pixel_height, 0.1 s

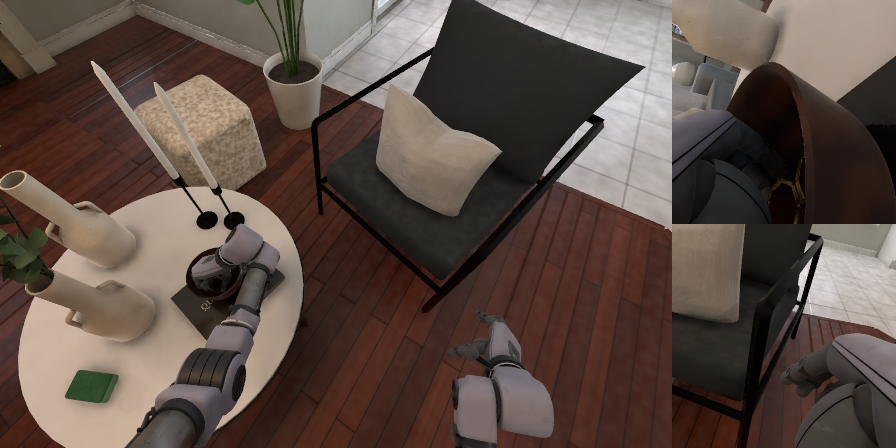R 300 703 124, -26 92 27, 75 2 66, 96, tips 15 -12 123, 26 105 124, 5 106 125, -16 106 122, -40 102 103. L -349 819 275, -12 88 -46, 97 0 -25, 32, tips 16 -20 124, 23 -70 125, 5 -64 125, -12 -43 55, -28 -40 51. Base. Camera 877, 0 86 51, 100 0 0

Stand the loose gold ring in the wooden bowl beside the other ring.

R467333174 L214285055500500500485t503470491i499517495m500514494r500501501l500500500 B500500500
